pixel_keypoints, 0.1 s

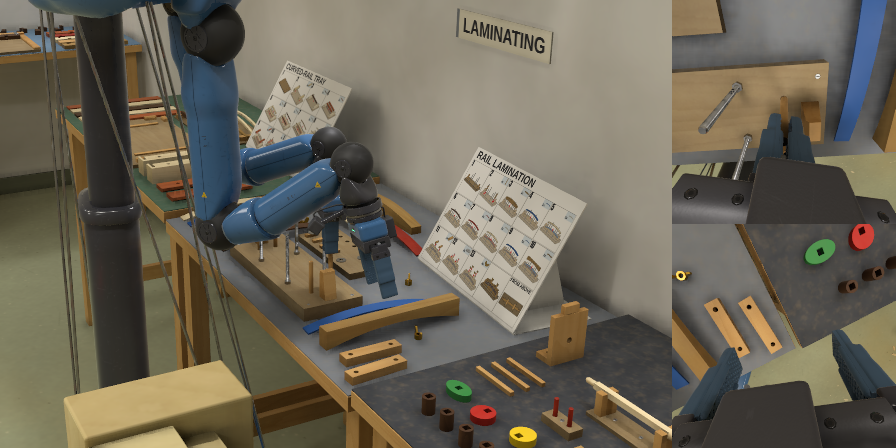R 80 105 1775, 24 94 24, 22 19 -96, 94. L -12 47 2115, 1 94 35, 24 33 -91, 8. Base. Camera 935, 1 -93 -36

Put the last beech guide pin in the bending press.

R528492500 L492457499493539501491534497 B500500500
